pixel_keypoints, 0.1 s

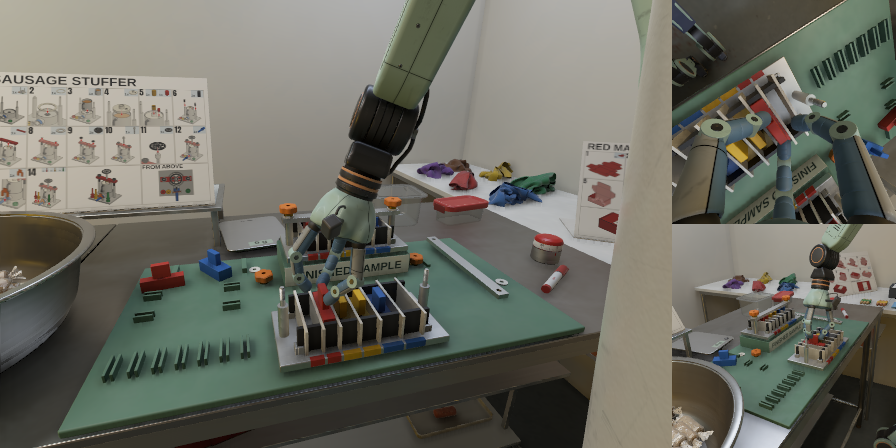R -26 93 502, -35 91 24, -68 -42 60, 29, tips 0 -25 146, 15 9 144, -21 13 146. Base. Camera 1225, 2 -94 -35

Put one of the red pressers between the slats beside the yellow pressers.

R510487504490606513474587495t500505498i501500500m505494498 B500500500
